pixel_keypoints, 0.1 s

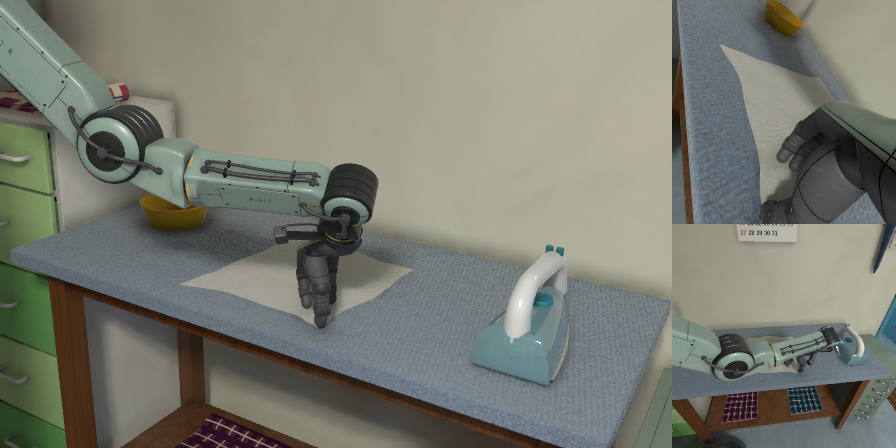R -33 136 1239, -2 94 34, -24 -33 91, 49, tips 20 22 149, 27 90 150, 5 90 150, -16 91 146. Camera 560, 2 -94 -33

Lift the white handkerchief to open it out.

R479521504482635507474612500t500505500i500495500m500495500r500496500
